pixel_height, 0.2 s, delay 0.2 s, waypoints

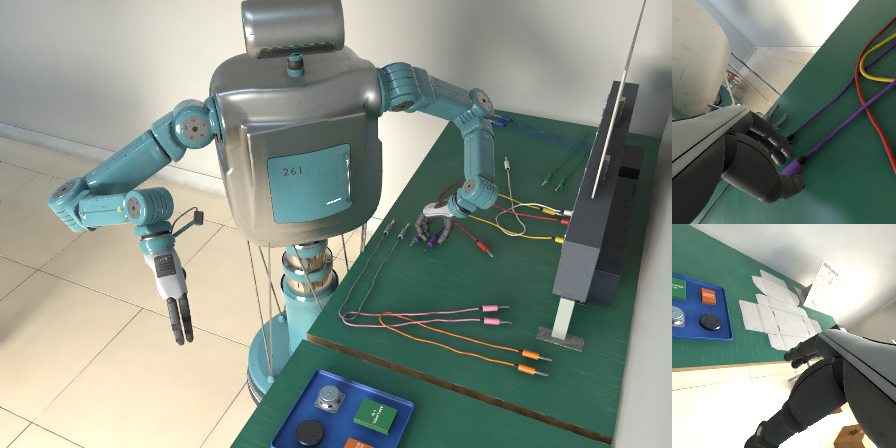R -335 879 848, 0 100 0, 29 0 -96, 96, tips 15 -12 123, 21 106 124, 4 106 125. L 219 1096 1322, -7 100 -3, 84 5 -54, 24, tips 15 -27 124, 21 -66 126, 4 -67 126. Base. Camera 1114, -3 62 79, 100 4 0

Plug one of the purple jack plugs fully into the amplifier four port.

R182314235500500500500 L433237013500500500494t500496501i500506500m500506500 B500500500
